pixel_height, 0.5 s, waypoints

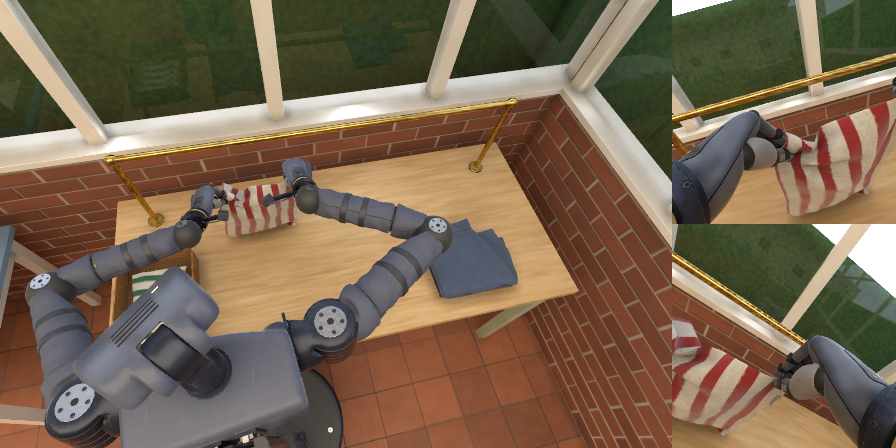R -114 920 678, -19 91 37, -21 -40 89, 0, tips 15 39 125, 21 51 126, 4 49 126, -12 47 122, -27 49 109. L -305 974 634, 33 83 45, 29 37 -88, 0, tips 15 -43 126, 26 -50 126, 4 -49 126, -13 -47 122, -28 -49 109. Base. Camera 1273, 3 87 50, 100 -3 0

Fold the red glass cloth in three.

R293210288487504496500t503526489i499484493m501494496r500501500l500501500 L230227240489510499500t502472488i494514494m501509495r500499500l500500500 B500500500
